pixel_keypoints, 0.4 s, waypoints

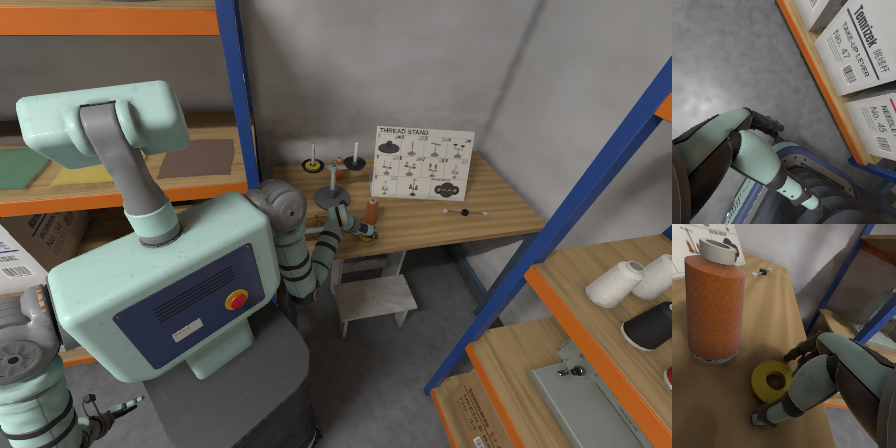R 117 45 1220, 5 37 93, 98 15 -12, 49, tips 14 -3 105, 12 81 106, 5 37 63. L -642 573 1010, 60 -13 79, 63 -53 -57, 81, tips 13 10 103, 18 -89 104, 3 -89 105. Base. Camera 1657, 6 -71 -70

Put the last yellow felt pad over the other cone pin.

R530499501522514500536518501t499510500i500491500m500500500 L256799500 B500500500
